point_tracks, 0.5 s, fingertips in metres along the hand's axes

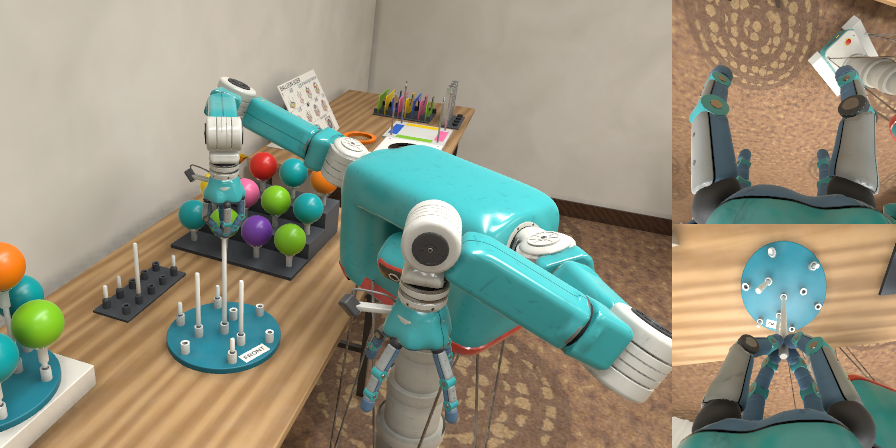R -237 14 1286, -7 90 43, 95 -7 31, 5, tips 0 -10 123, 9 0 124, 0 8 123, -8 0 124. L 96 205 791, -7 90 43, -62 -38 68, 126, tips 0 73 123, 73 0 123, 0 -73 123, -73 0 123. Base. Camera 1602, 7 -90 -43
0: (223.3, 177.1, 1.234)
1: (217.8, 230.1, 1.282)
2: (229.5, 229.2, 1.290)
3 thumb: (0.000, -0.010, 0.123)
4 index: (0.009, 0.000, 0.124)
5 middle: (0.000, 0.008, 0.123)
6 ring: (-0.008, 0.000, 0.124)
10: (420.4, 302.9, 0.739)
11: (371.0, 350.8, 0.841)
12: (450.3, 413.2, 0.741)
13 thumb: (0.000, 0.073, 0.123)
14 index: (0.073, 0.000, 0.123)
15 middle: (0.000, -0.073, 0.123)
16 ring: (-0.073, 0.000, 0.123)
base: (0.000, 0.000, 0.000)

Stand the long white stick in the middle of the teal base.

0: (223.3, 177.5, 1.234)
1: (214.2, 230.7, 1.280)
2: (233.2, 229.2, 1.292)
3 thumb: (0.000, -0.020, 0.123)
4 index: (0.020, 0.000, 0.123)
5 middle: (0.000, 0.018, 0.123)
6 ring: (-0.020, 0.000, 0.123)
10: (420.2, 303.0, 0.739)
11: (370.8, 350.9, 0.841)
12: (450.1, 413.3, 0.741)
